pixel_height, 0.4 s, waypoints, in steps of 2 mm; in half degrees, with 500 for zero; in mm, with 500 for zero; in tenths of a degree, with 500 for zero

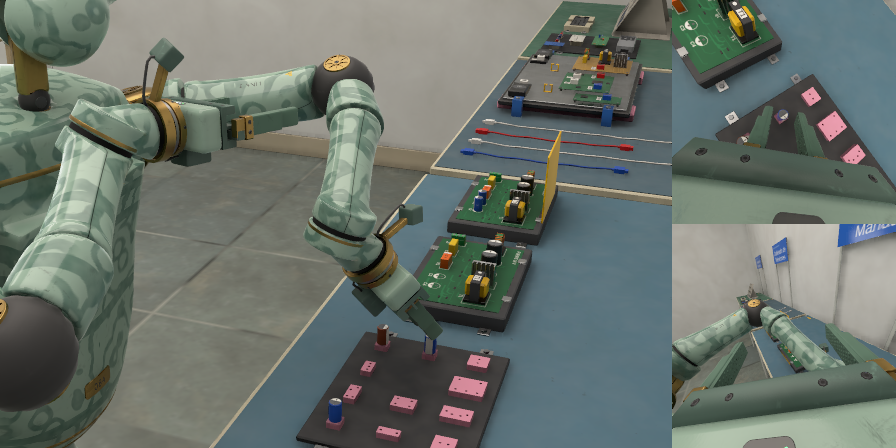R -95 323 1078, 69 6 72, 72 -10 -68, 110. L 126 626 1116, 56 79 26, 42 0 -91, 32. Base. Camera 1541, 0 40 92, 100 -1 0

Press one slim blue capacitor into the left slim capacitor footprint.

R252111609 L429336445 B500500500
